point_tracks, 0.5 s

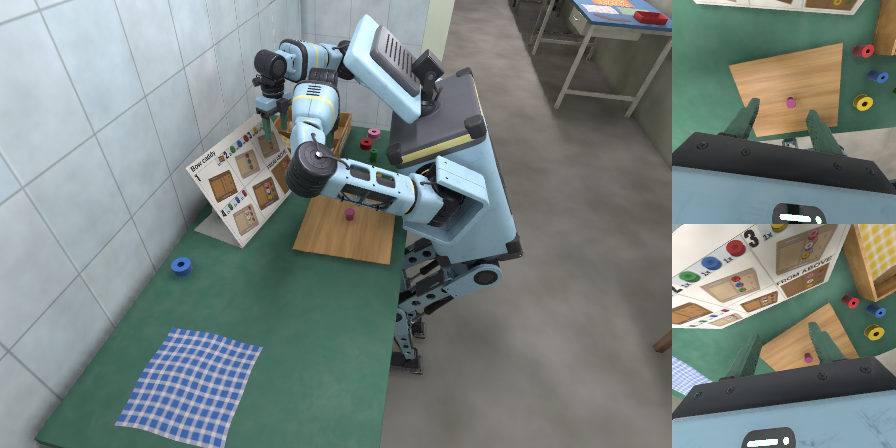R -191 -298 1238, -2 74 67, 57 -54 62, 66. L -42 -223 1163, -4 73 68, 56 -55 62, 66. Base. Camera 912, 3 -73 -68
0: (272.2, 93.6, 1.157)
1: (266.2, 135.2, 1.211)
2: (284.1, 124.6, 1.264)
10: (321.5, 112.1, 1.081)
11: (329.0, 142.9, 1.190)
12: (312.4, 155.3, 1.137)
base: (0.000, 0.000, 0.000)

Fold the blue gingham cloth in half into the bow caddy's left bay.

0: (272.3, 93.4, 1.158)
1: (266.4, 135.0, 1.211)
2: (284.2, 124.5, 1.265)
10: (321.6, 111.9, 1.082)
11: (329.1, 142.8, 1.191)
12: (312.5, 155.1, 1.137)
base: (-0.017, 0.061, 0.060)
